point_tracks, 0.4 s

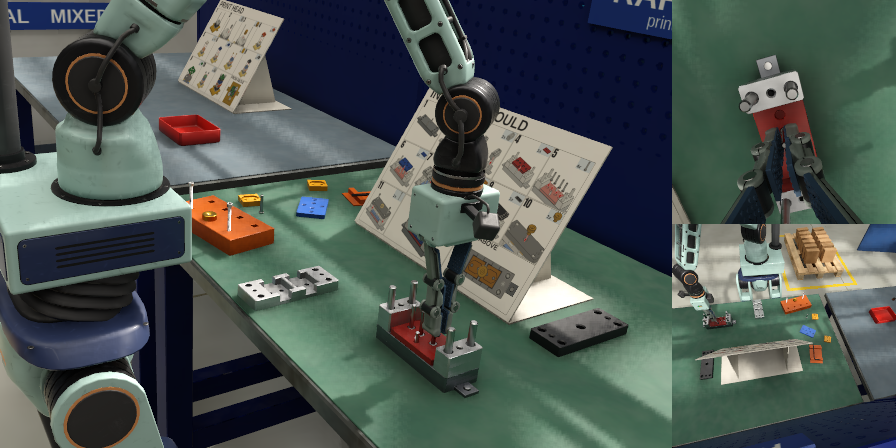R 134 124 969, -7 92 38, -84 15 -52, 5. Base. Camera 548, 8 -92 -39
0: (449.0, 233.7, 0.923)
1: (444.3, 315.4, 0.975)
2: (429.8, 319.5, 0.962)
base: (0.000, 0.000, 0.000)

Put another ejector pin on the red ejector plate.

0: (448.8, 234.4, 0.923)
1: (448.5, 314.8, 0.979)
2: (425.2, 321.5, 0.958)
